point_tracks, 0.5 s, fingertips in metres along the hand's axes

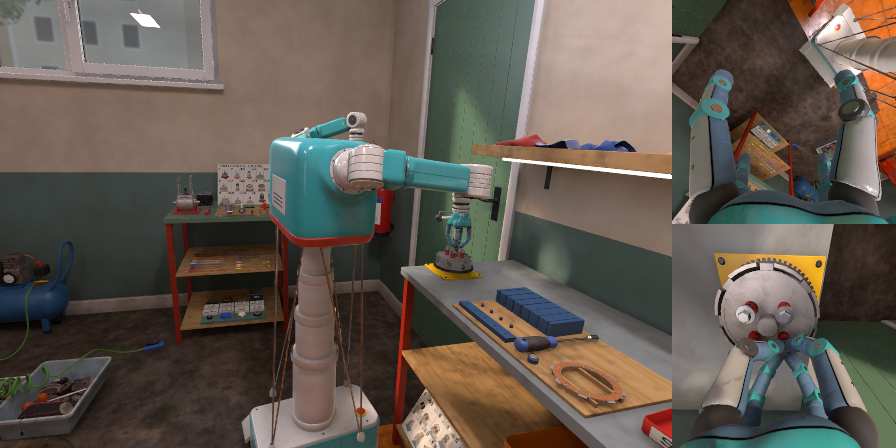R 449 78 1327, -2 97 25, 50 -20 84, 6, tips 0 -9 121, 11 0 122, 0 11 122, -11 0 122. L 84 -239 1591, -3 97 24, 36 23 -90, 126, tips 0 73 123, 73 0 123, 0 -73 123, -73 0 123. Base. Camera 482, 3 -97 -24
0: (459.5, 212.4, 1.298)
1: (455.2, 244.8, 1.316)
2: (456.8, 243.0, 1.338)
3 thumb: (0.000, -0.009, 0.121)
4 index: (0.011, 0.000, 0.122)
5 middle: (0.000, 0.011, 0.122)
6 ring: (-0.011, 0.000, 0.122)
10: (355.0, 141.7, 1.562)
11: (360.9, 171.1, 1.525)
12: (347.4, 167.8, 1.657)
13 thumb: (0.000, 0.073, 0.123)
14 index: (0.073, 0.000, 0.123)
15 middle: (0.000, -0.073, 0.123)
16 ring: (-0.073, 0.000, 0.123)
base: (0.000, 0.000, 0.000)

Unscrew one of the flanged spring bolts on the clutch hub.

0: (459.6, 212.3, 1.298)
1: (455.8, 244.6, 1.318)
2: (456.4, 243.2, 1.336)
3 thumb: (0.000, -0.005, 0.119)
4 index: (0.001, 0.000, 0.117)
5 middle: (0.000, 0.002, 0.116)
6 ring: (-0.001, 0.000, 0.116)
10: (355.1, 141.7, 1.562)
11: (361.1, 171.1, 1.525)
12: (347.6, 167.8, 1.657)
